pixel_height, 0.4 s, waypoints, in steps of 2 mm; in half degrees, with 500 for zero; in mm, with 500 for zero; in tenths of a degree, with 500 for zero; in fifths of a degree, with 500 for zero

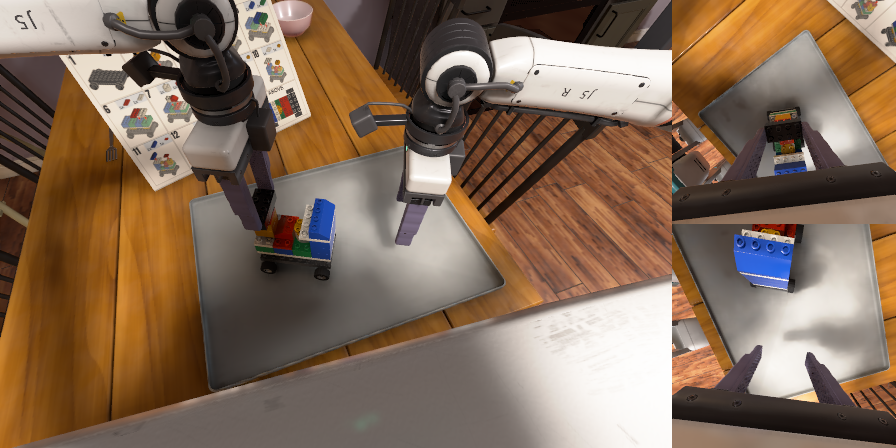R 114 422 290, 0 100 0, 13 0 99, 76. L -116 368 278, 0 100 0, 14 0 99, 62. Base. Head -14 57. Camera 1288, 0 84 55, 100 0 0

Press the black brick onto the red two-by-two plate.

R403215433500500500500 L259206455499500500490 B500500500
